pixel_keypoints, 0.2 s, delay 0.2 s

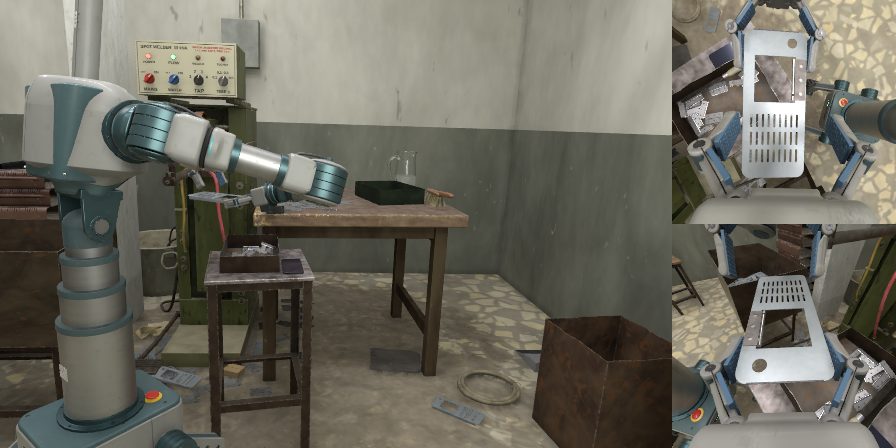R -306 -68 1394, -88 15 45, 41 -21 89, 85. L -377 -116 1402, 44 90 -4, -41 16 -90, 96. Base. Camera 1106, 3 -98 -22

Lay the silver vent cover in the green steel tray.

R431455501390469503409462497 L360392507365446509389440508 B500500500
